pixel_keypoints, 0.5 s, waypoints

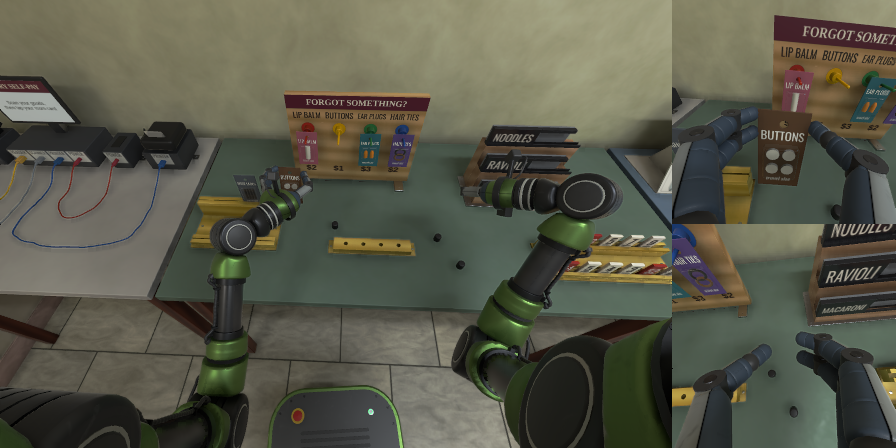R 344 -79 676, 3 -15 99, 100 3 -3, 26, tips 0 -22 145, 12 21 146, -12 21 146. L -119 -125 716, 7 -69 72, 100 6 -3, 53, tips 0 35 145, 12 -35 147, -12 -35 146. Base. Head -3 54. Camera 703, 0 -59 -81

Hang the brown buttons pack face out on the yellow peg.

R669453500630449500653450500t500500500i500500500m500500500 L498454564511404535489403535t500494499i500505499m500505499 B500500500
